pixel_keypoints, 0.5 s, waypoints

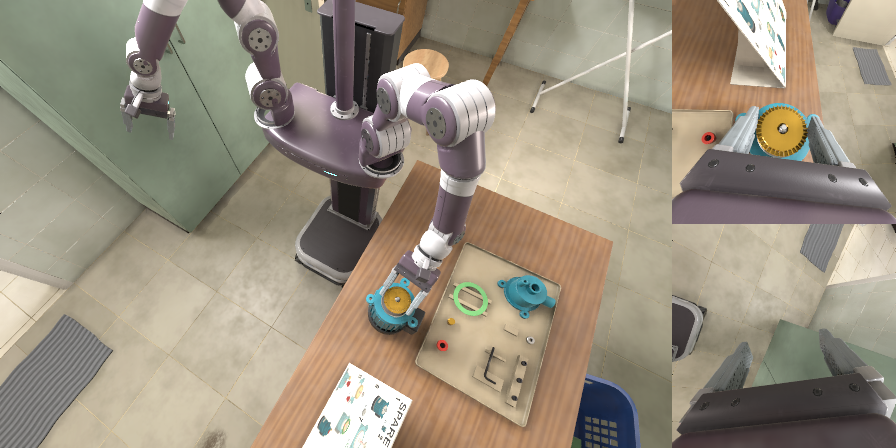R -538 -274 882, -38 52 76, -91 -8 -40, 94. L 158 193 776, -42 82 39, -78 -55 31, 69. Base. Camera 1004, -3 -45 -89

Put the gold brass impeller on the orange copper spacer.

R312306500337364500292352500 L585557499543592503578630496 B500500500
